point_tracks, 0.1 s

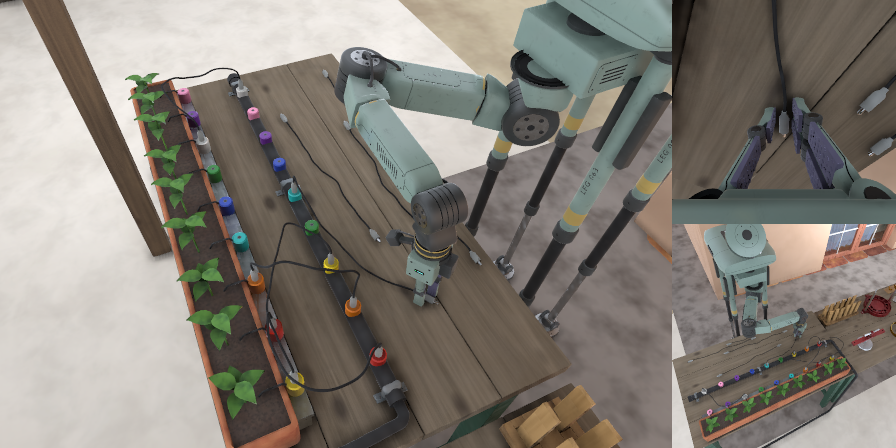R 172 135 950, 4 65 76, 55 -65 53, 21. Base. Camera 841, 0 -63 -78
0: (429.1, 254.9, 0.858)
1: (417.5, 298.7, 0.939)
2: (426.8, 283.6, 0.960)
base: (0.000, 0.000, 0.000)

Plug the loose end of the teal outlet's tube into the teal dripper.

0: (429.0, 255.2, 0.859)
1: (419.8, 295.0, 0.945)
2: (424.4, 287.7, 0.956)
